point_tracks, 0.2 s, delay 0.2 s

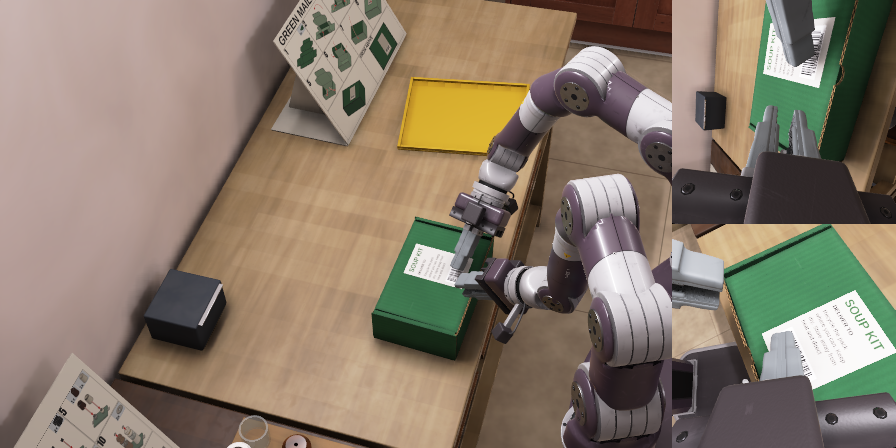R 229 72 1766, -39 91 12, -80 -40 46, 0. L 233 109 1685, -56 3 82, 63 66 40, 14. Base. Camera 1489, -7 -66 -75
0: (484.4, 202.6, 1.751)
1: (462.7, 264.0, 1.761)
2: (453.5, 259.5, 1.770)
10: (515.2, 285.8, 1.586)
11: (471.9, 290.4, 1.692)
12: (460.9, 278.1, 1.678)
base: (0.000, 0.000, 0.000)

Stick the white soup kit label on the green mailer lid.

0: (484.2, 207.0, 1.760)
1: (462.6, 268.0, 1.770)
2: (453.4, 263.5, 1.779)
10: (515.2, 285.8, 1.586)
11: (472.0, 290.4, 1.692)
12: (460.9, 278.1, 1.678)
